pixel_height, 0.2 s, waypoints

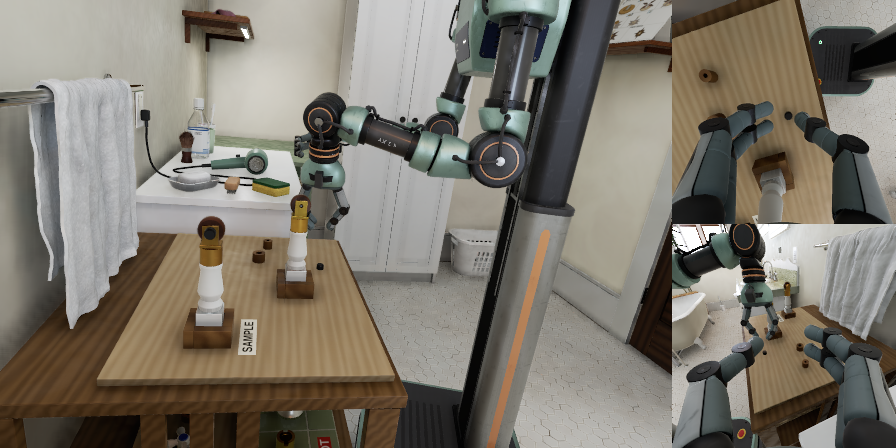R -41 165 1107, -18 16 -97, -98 1 18, 45, tips 0 -32 145, 12 30 146, -12 30 146. L -4 283 894, 4 97 24, 98 0 -20, 23, tips 0 21 146, 12 -20 146, -12 -19 146. Base. Camera 395, 3 30 95, 99 -10 0

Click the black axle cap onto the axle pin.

R313150231500500500501t500499500i500500500m500500500 L320233091483500504501t500500500i500500500m500500500 B500500500
